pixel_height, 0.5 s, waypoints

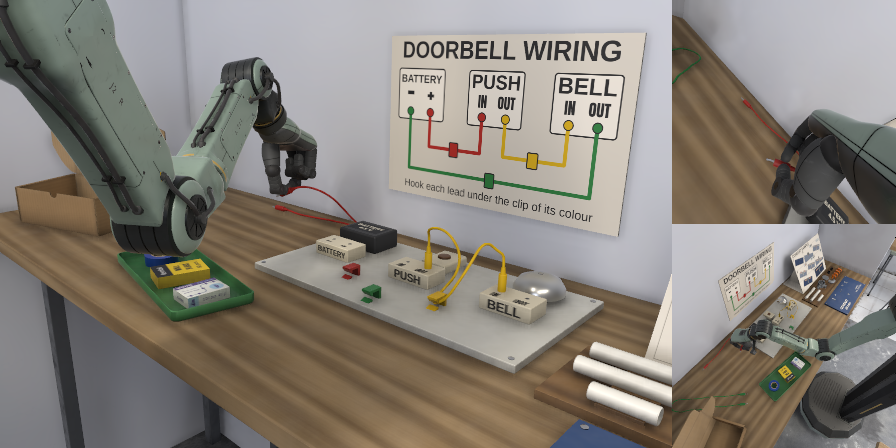R -93 285 1157, 5 100 3, 50 -5 87, 0, tips 23 42 129, 25 66 132, 8 54 76, -13 51 67. Camera 377, 0 29 96, 100 0 0

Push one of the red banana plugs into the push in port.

R334198115471491446500t501511495i502489494m500500500r500499500
